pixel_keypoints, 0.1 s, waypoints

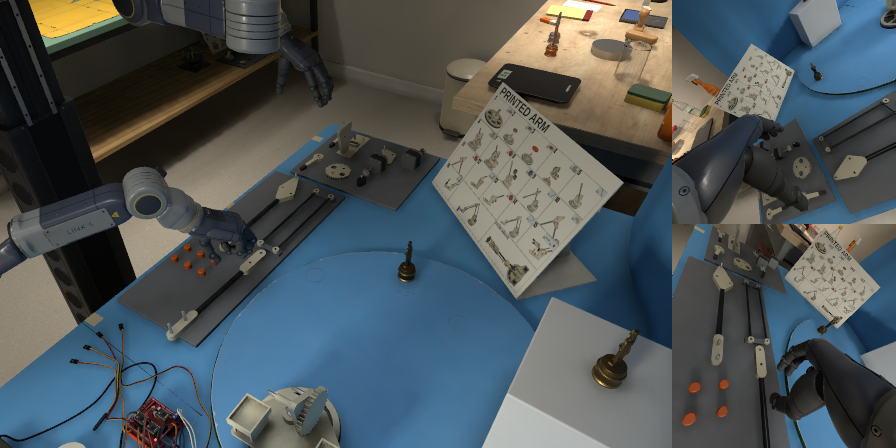R -214 60 1057, 2 74 67, 91 -29 29, 34, tips 15 22 124, 24 71 125, 6 71 125, -10 40 66, -21 39 59. L -83 -299 1225, 1 76 65, -87 -32 38, 96, tips 15 12 123, 21 -106 124, 4 -106 125, -13 -107 122, -28 -104 102. Base. Camera 816, -1 -76 -65

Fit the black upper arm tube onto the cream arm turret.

R385472504380546504410535502t500500500i500500500m500499500r500500499l500500500 L461232500443299500485316500 B500500500
